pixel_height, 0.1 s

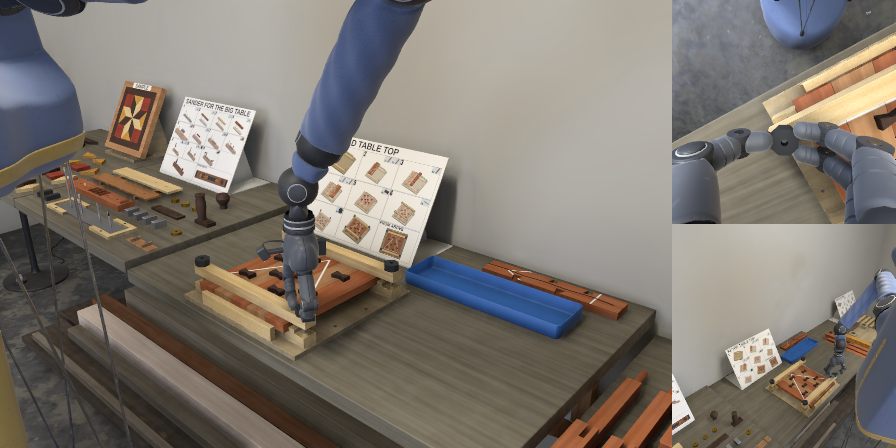R -80 637 1120, -1 100 0, -25 0 97, 24, tips 0 -25 157, 15 20 160, -15 23 160. Base. Camera 724, -1 37 93, 100 2 0

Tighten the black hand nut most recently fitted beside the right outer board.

R302310087499537500485t500515492i500487492m500484493 B500500500
